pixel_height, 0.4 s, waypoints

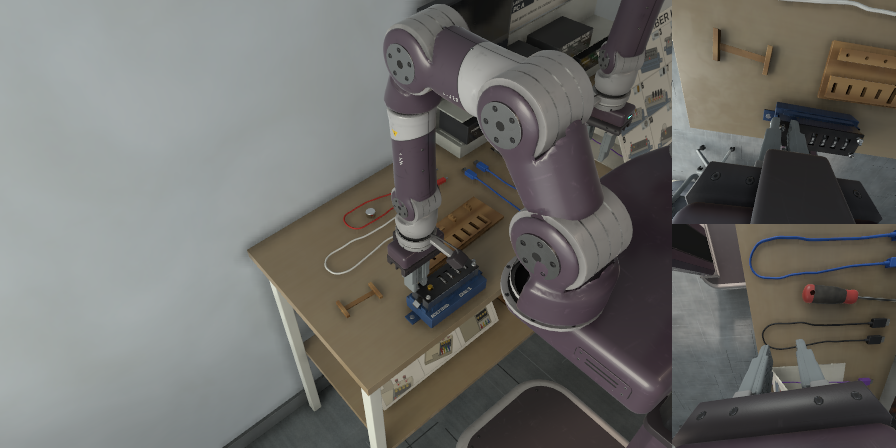R 472 819 930, 0 100 -1, -69 1 73, 34. L 61 859 642, -1 100 1, 81 0 59, 13. Base. Camera 940, -8 73 68, 99 11 0

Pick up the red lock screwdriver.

R559144106498443501500 L407262124
